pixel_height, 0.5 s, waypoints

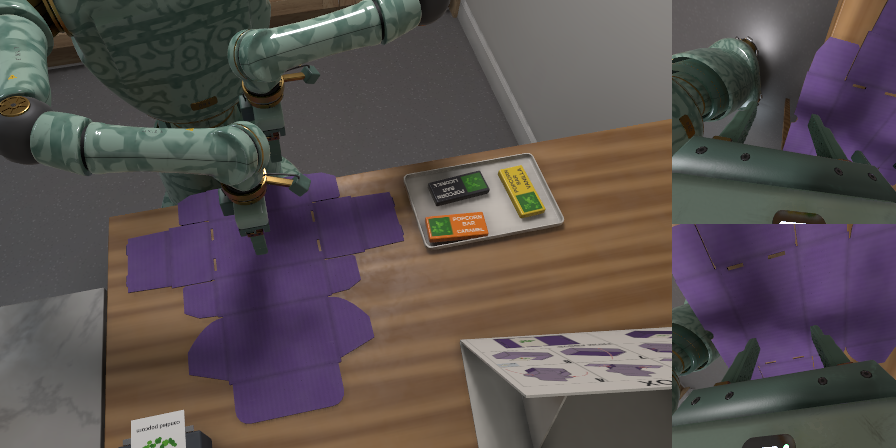R -149 794 463, 0 100 0, 20 0 -98, 72. L -133 784 651, -1 100 4, 20 4 -98, 72. Base. Camera 876, -1 86 51, 100 2 0

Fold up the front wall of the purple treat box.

R257232065 L273146076500500500470 B500500500
